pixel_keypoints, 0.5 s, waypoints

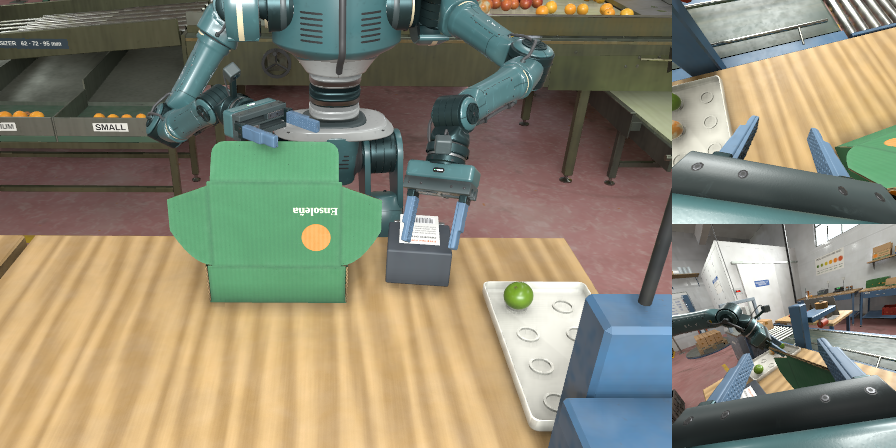R -74 -156 1081, 74 34 -58, -67 35 -65, 89. L 150 23 1009, -21 97 -11, -88 -14 46, 68. Base. Camera 692, 1 -87 -49

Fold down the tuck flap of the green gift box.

R412370529479387534434424539 L607413499567515499619528499
